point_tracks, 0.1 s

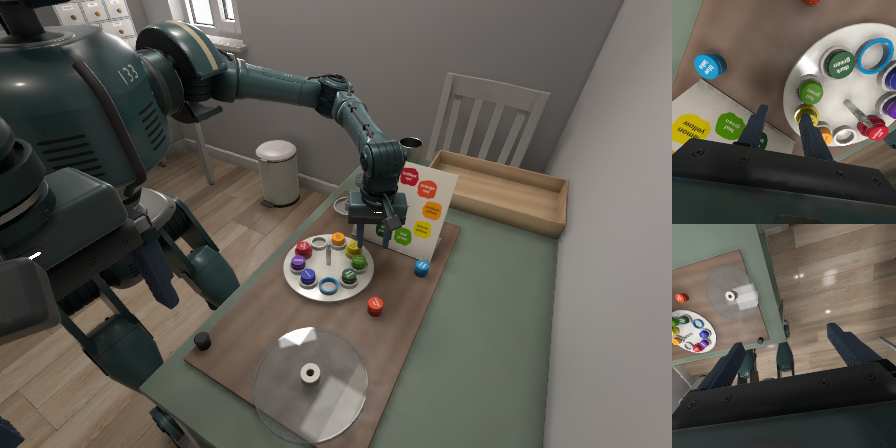R -176 92 243, 0 76 64, -49 56 -67, 110. L 80 38 724, 0 72 69, -100 -2 2, 43. Base. Camera 566, 0 -76 -64
0: (-18.6, 223.7, 0.166)
1: (167.3, 288.2, 0.287)
2: (-12.9, 438.0, 0.200)
10: (376.8, 197.8, 0.641)
11: (357.2, 240.4, 0.725)
12: (386.6, 241.1, 0.723)
base: (0.000, 0.000, 0.000)

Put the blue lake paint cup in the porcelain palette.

0: (-18.6, 223.8, 0.166)
1: (167.4, 288.2, 0.287)
2: (-12.8, 438.1, 0.200)
10: (396.5, 202.6, 0.625)
11: (375.2, 242.3, 0.716)
12: (405.2, 245.8, 0.708)
